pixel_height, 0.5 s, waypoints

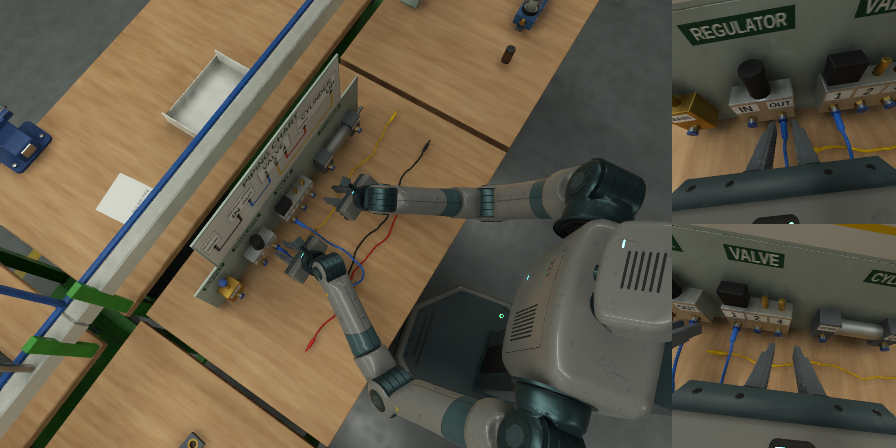R -67 1349 521, -53 77 35, 55 0 83, 34. L -219 1395 363, -59 71 39, 55 0 84, 28. Base. Camera 1467, -4 95 30, 100 4 0

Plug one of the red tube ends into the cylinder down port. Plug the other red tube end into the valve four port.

R360195118499547500500 L299275118500454495506 B500500500
